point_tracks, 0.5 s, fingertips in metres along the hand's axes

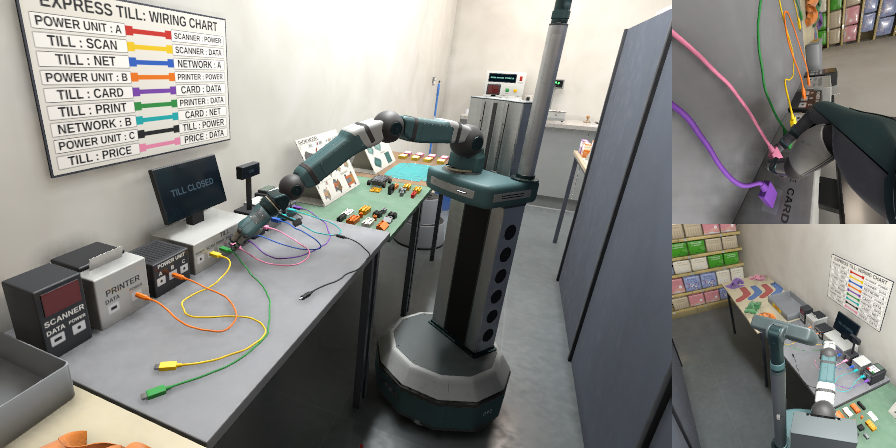R -291 64 1199, -61 62 49, -41 27 -87, 8, tips 16 25 125, 17 51 126, 6 45 62. Base. Camera 1343, 5 -93 -36
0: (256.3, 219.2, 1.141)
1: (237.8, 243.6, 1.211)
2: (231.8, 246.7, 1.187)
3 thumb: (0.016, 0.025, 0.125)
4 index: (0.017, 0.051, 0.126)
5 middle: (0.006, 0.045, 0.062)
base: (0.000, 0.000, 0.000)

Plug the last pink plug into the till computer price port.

0: (256.1, 218.0, 1.140)
1: (236.8, 242.8, 1.208)
2: (232.5, 245.0, 1.190)
3 thumb: (0.018, 0.040, 0.122)
4 index: (0.019, 0.040, 0.122)
